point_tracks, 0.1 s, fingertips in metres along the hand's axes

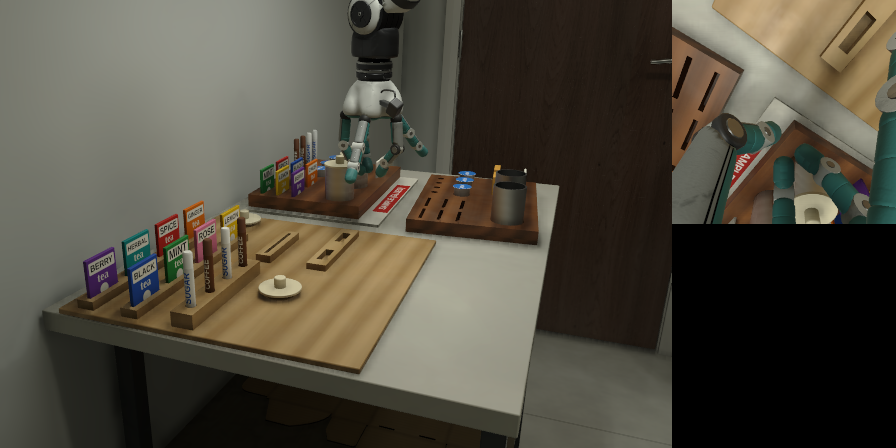R 62 -98 1093, -1 94 34, -79 -21 57, 19, tips 0 -18 147, 110 -35 132, 10 14 147, -10 14 147, -111 -36 131. Base. Camera 1174, 1 -95 -33
0: (372.5, 95.8, 1.052)
1: (380.1, 167.8, 1.082)
2: (361.5, 164.2, 1.104)
3 thumb: (0.000, -0.018, 0.147)
4 index: (0.110, -0.035, 0.132)
5 middle: (0.010, 0.014, 0.147)
6 ring: (-0.010, 0.014, 0.147)
7 little: (-0.111, -0.036, 0.131)
base: (0.000, 0.000, 0.000)

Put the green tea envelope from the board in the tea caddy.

0: (371.1, 95.9, 1.049)
1: (378.9, 168.0, 1.079)
2: (360.3, 164.4, 1.101)
3 thumb: (0.000, -0.018, 0.146)
4 index: (0.113, -0.036, 0.128)
5 middle: (0.010, 0.015, 0.147)
7 little: (-0.114, -0.037, 0.128)
base: (0.013, 0.046, -0.001)
